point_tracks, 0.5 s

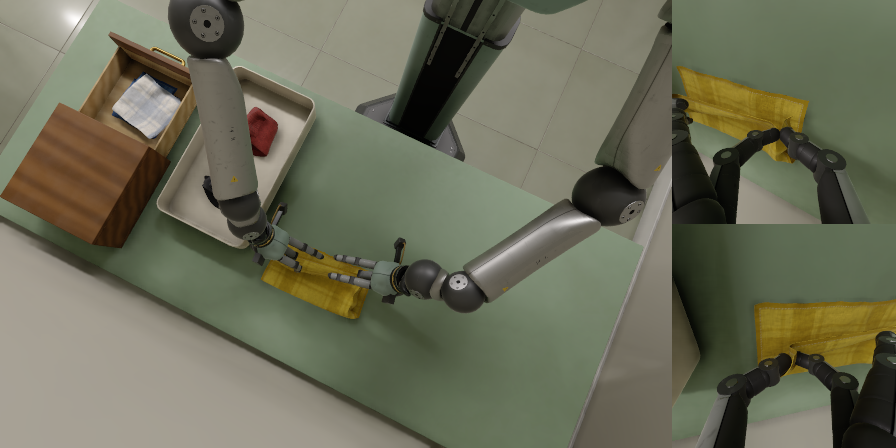R -138 79 949, 16 37 92, 93 24 -26, 0, tips 0 -1 139, 23 99 132, 0 16 145, -23 49 147. L 84 141 932, -38 15 91, 88 36 31, 0, tips 0 4 145, 23 -102 129, 0 -12 144, -23 -104 128. Base. Camera 1783, 0 -14 -99
0: (265.2, 238.5, 0.839)
1: (277.3, 253.0, 0.952)
2: (284.4, 255.1, 0.947)
3: (0.000, -0.001, 0.139)
4: (0.023, 0.099, 0.132)
5: (0.000, 0.016, 0.145)
6: (-0.023, 0.049, 0.147)
10: (393.5, 278.9, 0.822)
11: (371.8, 280.6, 0.935)
12: (365.0, 278.1, 0.929)
13: (0.000, 0.004, 0.145)
14: (0.023, -0.102, 0.129)
15: (0.000, -0.012, 0.144)
16: (-0.023, -0.104, 0.128)
base: (0.000, 0.000, 0.000)

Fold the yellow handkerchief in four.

0: (268.8, 234.7, 0.865)
1: (280.2, 249.3, 0.977)
2: (287.0, 251.3, 0.972)
3: (0.000, 0.003, 0.137)
5: (0.000, 0.001, 0.139)
10: (393.4, 274.0, 0.851)
11: (372.4, 276.2, 0.963)
12: (365.7, 273.8, 0.957)
13: (0.000, -0.007, 0.140)
15: (0.000, 0.003, 0.138)
